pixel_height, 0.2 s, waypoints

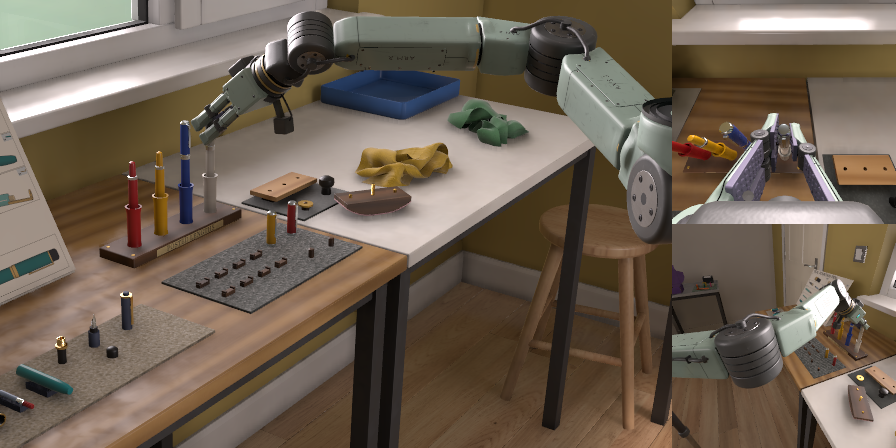R -178 524 1702, -63 66 40, 54 1 84, 13. Base. Camera 680, 1 37 93, 100 -4 0

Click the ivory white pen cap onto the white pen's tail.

R209128152500500498519 B501500500
